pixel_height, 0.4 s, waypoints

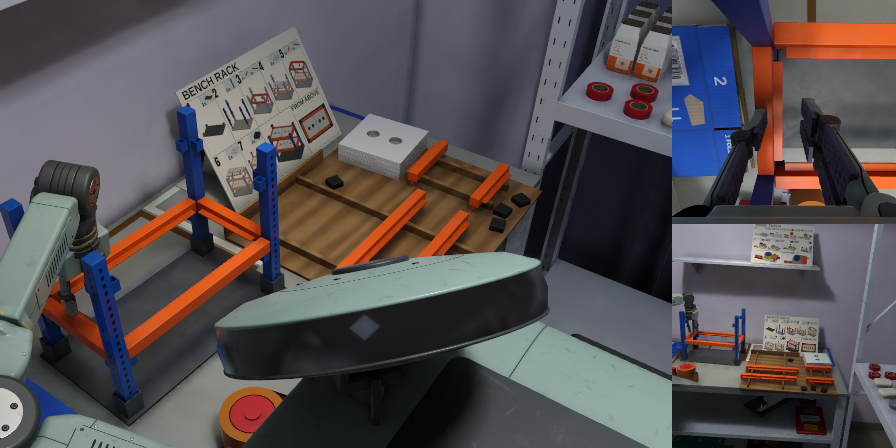R -392 854 853, -14 98 11, 61 0 80, 37. Base. Camera 1043, 1 63 78, 100 -2 0

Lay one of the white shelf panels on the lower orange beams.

R133221267506527488512 B500500500
